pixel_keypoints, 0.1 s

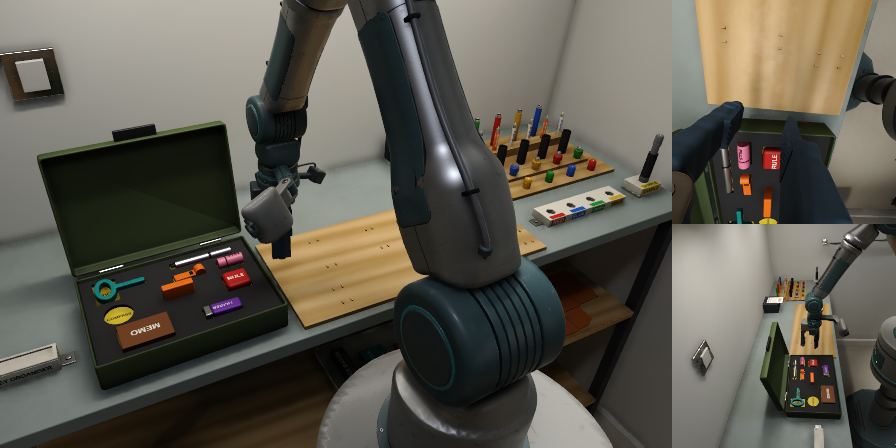R -97 45 1009, -2 84 55, 27 53 -80, 50. Base. Camera 1572, 2 -82 -57

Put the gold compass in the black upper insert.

R481439520478512518485544518 B500500500
